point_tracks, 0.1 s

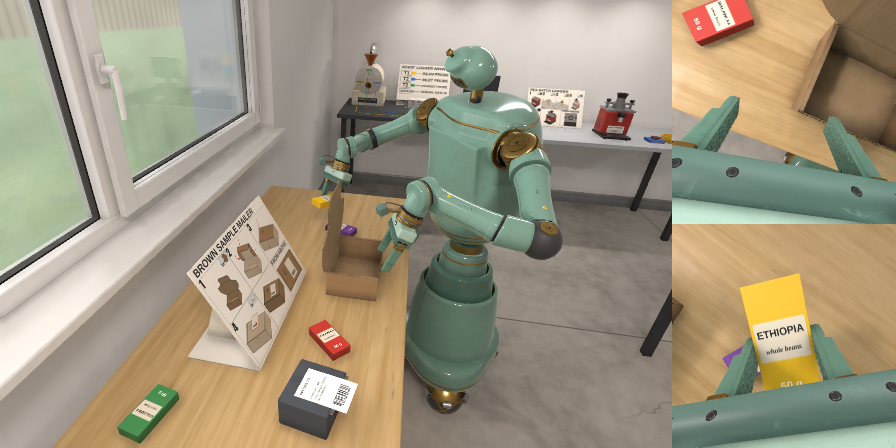R -29 -95 1557, -34 92 20, -63 -39 67, 53. L 133 91 1106, -42 80 43, 0 -48 88, 90. Base. Camera 785, 3 -88 -48
0: (338.2, 169.0, 1.533)
1: (333.4, 201.7, 1.533)
2: (321.7, 195.2, 1.582)
10: (405.4, 221.1, 1.055)
11: (381.5, 245.5, 1.154)
12: (385.9, 267.5, 1.058)
base: (0.000, 0.000, 0.000)

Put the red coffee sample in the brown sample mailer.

0: (338.2, 169.0, 1.532)
1: (332.6, 201.2, 1.536)
2: (322.5, 195.6, 1.578)
10: (405.5, 221.2, 1.054)
11: (381.5, 245.6, 1.154)
12: (385.9, 267.6, 1.058)
base: (-0.001, 0.012, -0.016)
